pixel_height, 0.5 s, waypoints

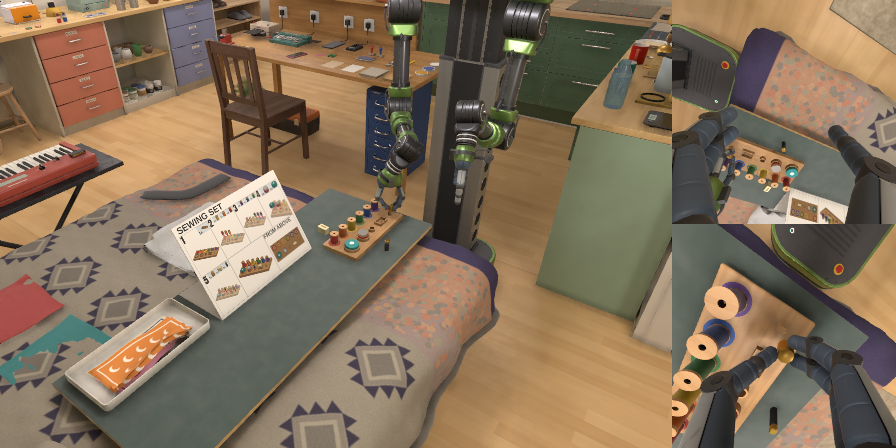R 190 971 1541, 8 100 1, 100 -8 4, 11, tips 0 -15 145, 12 13 147, -12 13 146. L 373 785 1332, -1 100 -1, -25 -1 -97, 100, tips 0 59 146, 12 -58 146, -12 -58 146. Base. Camera 1042, -1 56 83, 100 1 0

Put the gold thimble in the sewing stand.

R390205071500500500489t500504499i500496499m500496499 L458189257500500500501t500500500i500500501m500500501 B500500500
